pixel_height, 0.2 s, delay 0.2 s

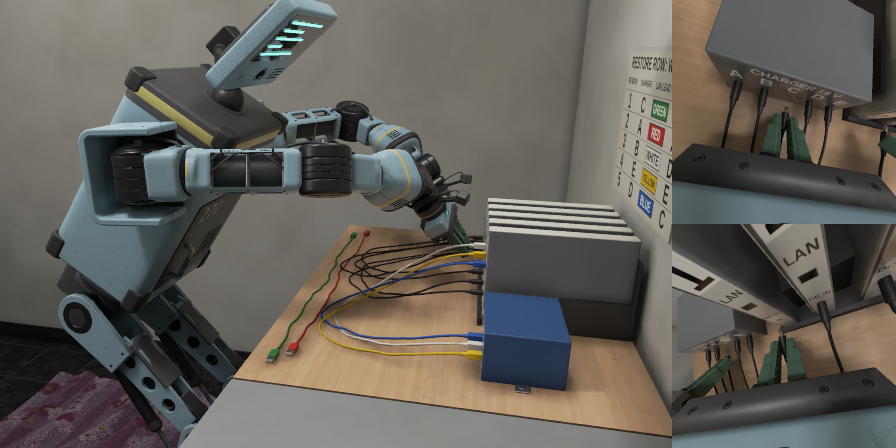R 302 442 1363, 62 77 14, -22 35 -91, 9. L 336 465 1513, 53 81 -25, -23 -14 -96, 10. Base. Camera 509, 0 27 96, 100 -1 0

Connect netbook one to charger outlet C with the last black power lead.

R471249068500499500491 L471240044500499500490 B500500500
